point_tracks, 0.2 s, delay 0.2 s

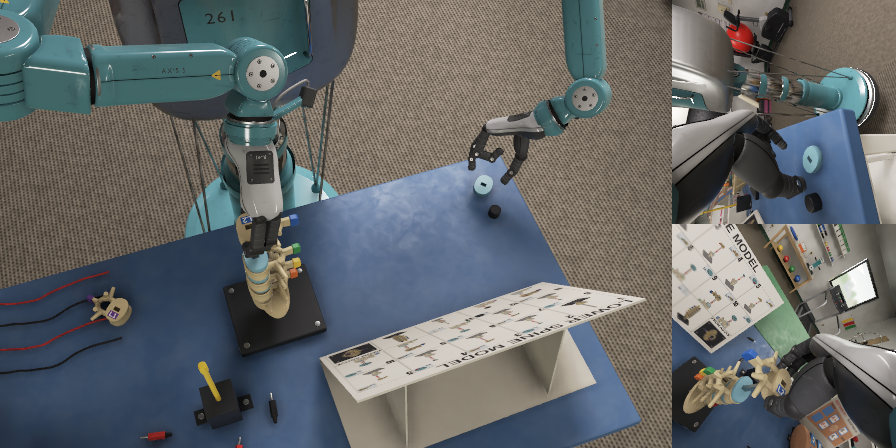R -116 4 958, -29 53 80, 25 85 -47, 38, tips 16 21 124, 24 74 125, 6 74 125. L 285 -100 1317, -26 83 50, 89 41 -21, 32, tips 15 -14 124, 15 -79 126, 7 -44 74. Base. Camera 1151, 1 -48 -87
0: (268.7, 174.7, 0.863)
1: (245.4, 208.2, 0.972)
2: (253.8, 244.7, 0.945)
3: (0.016, 0.021, 0.124)
4: (0.024, 0.074, 0.125)
5: (0.006, 0.074, 0.125)
10: (513.0, 111.0, 1.257)
11: (501.3, 174.9, 1.311)
12: (475.2, 164.1, 1.322)
13: (0.015, -0.014, 0.124)
14: (0.015, -0.079, 0.126)
15: (0.007, -0.044, 0.074)
base: (0.000, 0.000, 0.000)

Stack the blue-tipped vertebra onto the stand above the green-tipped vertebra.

0: (269.0, 177.3, 0.868)
1: (246.7, 214.9, 0.974)
2: (253.0, 241.9, 0.953)
3: (0.018, 0.042, 0.119)
4: (0.022, 0.063, 0.123)
5: (0.006, 0.066, 0.123)
10: (513.3, 110.9, 1.257)
11: (501.7, 174.9, 1.311)
12: (475.5, 164.0, 1.322)
13: (0.015, -0.015, 0.124)
